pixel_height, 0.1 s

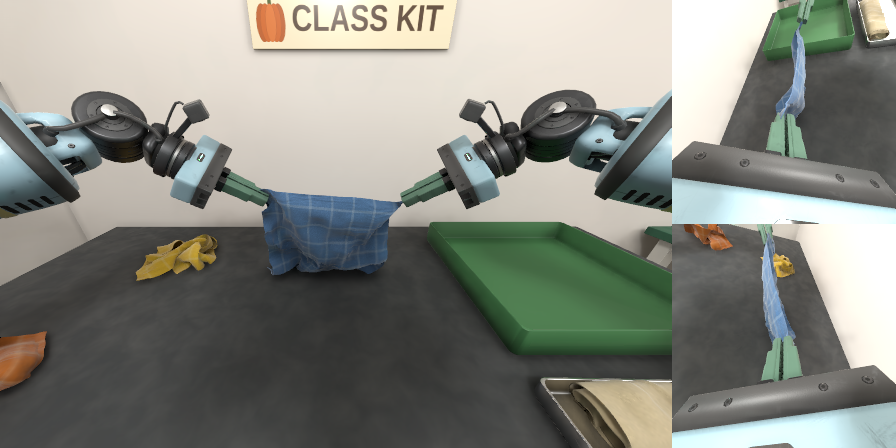R 133 134 387, -78 57 27, 1 -42 91, 2. L -138 134 390, 78 56 28, 1 44 -90, 2. Base. Head 0 26. Camera 346, 0 43 90, 100 0 0

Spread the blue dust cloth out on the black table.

R411218184501502494503 L256218184501498505499 B500500500
